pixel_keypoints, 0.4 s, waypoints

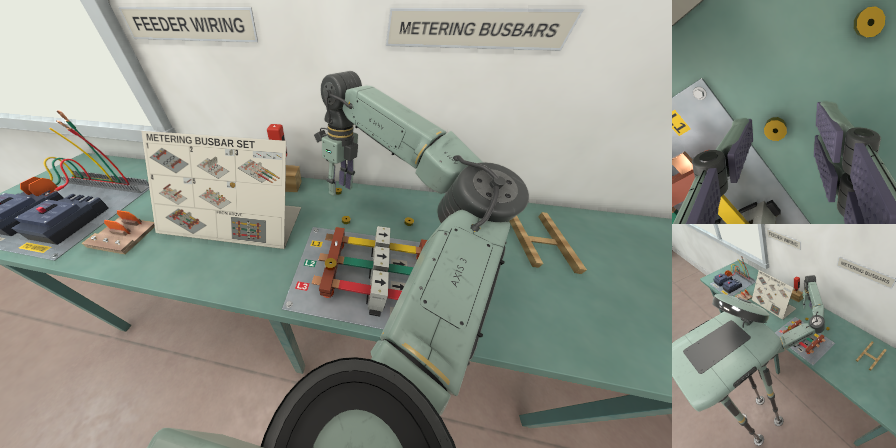R 9 -114 661, -1 72 69, 67 -51 54, 46. Base. Head 12 45. Camera 502, 0 -71 -71

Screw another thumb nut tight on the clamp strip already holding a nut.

R505379651501438633507423637
